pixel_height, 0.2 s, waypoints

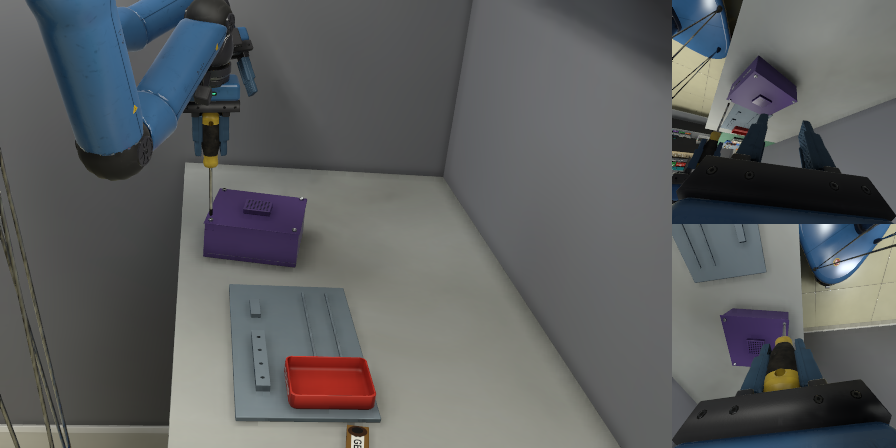R -160 513 1461, 4 99 13, -98 7 -19, 31. L -140 488 1740, 40 80 -44, 82 -9 57, 44. Base. Camera 735, 4 40 92, 99 -11 0

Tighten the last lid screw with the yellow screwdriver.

R211145223498445493469 L238090247 B500500500
